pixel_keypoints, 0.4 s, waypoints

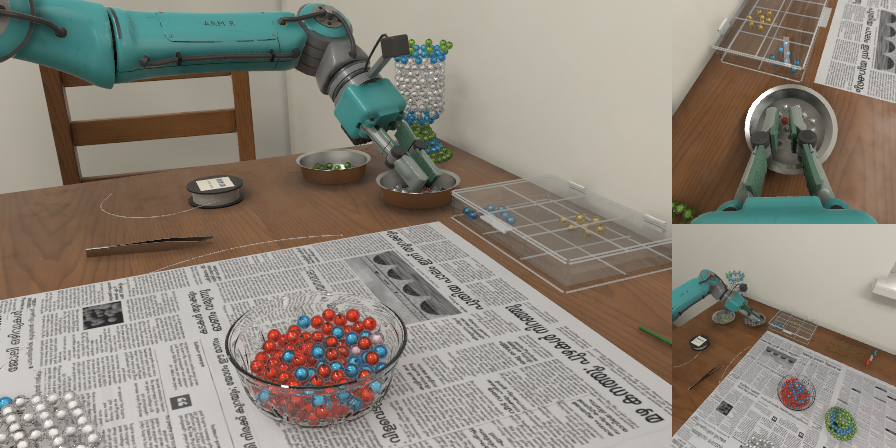R 100 -58 774, 53 78 -34, -77 27 -58, 11. Camera 270, -4 -93 -38

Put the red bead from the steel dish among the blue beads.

R529321497
